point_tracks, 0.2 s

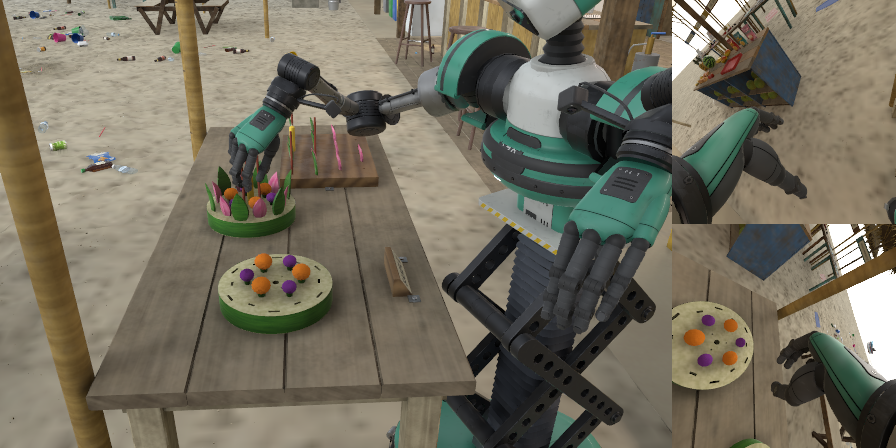R -161 -86 1102, -24 78 58, -54 39 -75, 29, tips 15 25 124, 24 69 125, 7 69 125, -10 40 66, -21 39 59. L 259 68 600, 0 89 45, 73 -31 61, 96, tips 15 12 123, 21 -106 124, 4 -106 125, -13 -107 122, -28 -104 102. Base. Camera 612, 0 -89 -45
0: (262.1, 123.6, 1.032)
1: (259.9, 174.4, 1.120)
2: (243.6, 182.7, 1.083)
3: (0.015, 0.025, 0.124)
4: (0.024, 0.069, 0.125)
5: (0.007, 0.069, 0.125)
6: (-0.010, 0.040, 0.066)
7: (-0.021, 0.039, 0.059)
10: (605.1, 181.7, 0.546)
11: (605.4, 267.4, 0.636)
12: (554.2, 309.6, 0.565)
13: (0.015, 0.012, 0.123)
14: (0.021, -0.106, 0.124)
15: (0.004, -0.106, 0.125)
16: (-0.013, -0.107, 0.122)
17: (-0.028, -0.104, 0.102)
base: (0.000, 0.000, 0.000)

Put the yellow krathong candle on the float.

0: (262.2, 123.8, 1.033)
1: (260.2, 174.4, 1.121)
2: (243.6, 182.9, 1.083)
3: (0.015, 0.024, 0.125)
4: (0.024, 0.069, 0.126)
7: (-0.021, 0.039, 0.060)
10: (604.9, 181.7, 0.546)
11: (605.2, 267.4, 0.636)
12: (554.1, 309.6, 0.565)
base: (0.000, -0.009, -0.017)
